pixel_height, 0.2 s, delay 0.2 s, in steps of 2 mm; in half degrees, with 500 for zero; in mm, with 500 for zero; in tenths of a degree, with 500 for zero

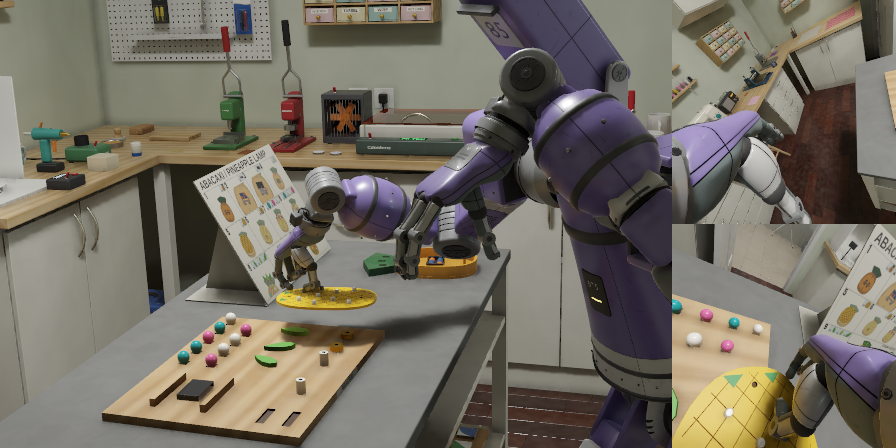R -98 632 1846, 13 98 -13, -71 18 68, 21, tips 16 21 107, 17 69 108, 6 45 63, -11 43 56. L 117 349 1125, 0 100 0, 93 0 37, 96, tips 15 12 123, 21 -106 124, 4 -106 125, -13 -107 122. Base. Camera 1569, -1 26 97, 100 4 0

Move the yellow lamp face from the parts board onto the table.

R337276468500496499485t501512496i502489496m500500500r500500500 L447257610500500500500 B500500500
